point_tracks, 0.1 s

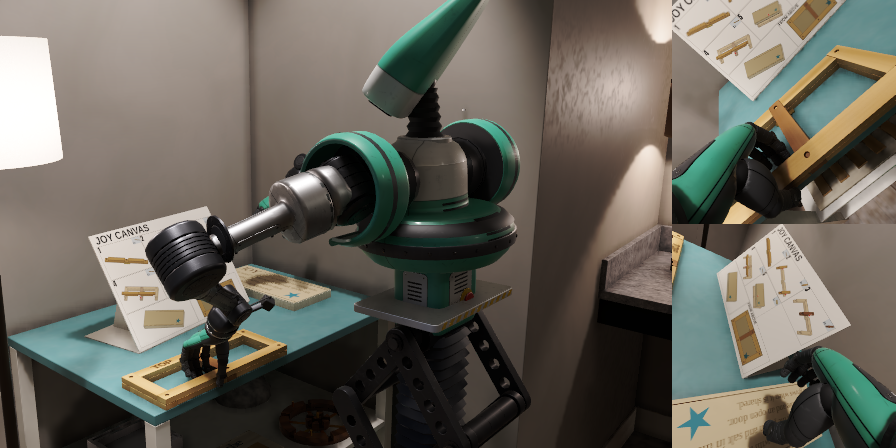R -184 30 1953, -2 97 24, -98 4 -21, 60, tips 15 9 124, 21 84 125, 4 84 125, -13 85 122, -27 87 109. L -264 326 1450, -1 97 24, 69 18 -70, 37, tips 15 -20 125, 21 -73 126, 4 -73 126, -13 -73 122, -28 -75 109. Base. Camera 676, 1 -97 -23
0: (270.6, 192.5, 1.924)
1: (284.7, 232.9, 1.962)
2: (257.1, 234.0, 1.944)
3: (0.015, 0.009, 0.124)
4: (0.021, 0.084, 0.125)
5: (0.004, 0.084, 0.125)
6: (-0.013, 0.085, 0.122)
7: (-0.027, 0.087, 0.109)
10: (209.3, 322.8, 1.422)
11: (219.1, 379.9, 1.430)
12: (203.9, 371.0, 1.470)
13: (0.015, -0.020, 0.125)
14: (0.021, -0.073, 0.126)
15: (0.004, -0.073, 0.126)
16: (-0.013, -0.073, 0.122)
17: (-0.028, -0.075, 0.109)
base: (0.000, 0.000, 0.000)

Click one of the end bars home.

0: (270.6, 192.6, 1.925)
1: (284.8, 232.9, 1.962)
2: (257.0, 234.0, 1.945)
5: (0.004, 0.085, 0.125)
6: (-0.013, 0.084, 0.122)
10: (208.3, 319.7, 1.421)
11: (218.1, 376.9, 1.429)
12: (202.8, 368.2, 1.468)
13: (0.015, -0.021, 0.125)
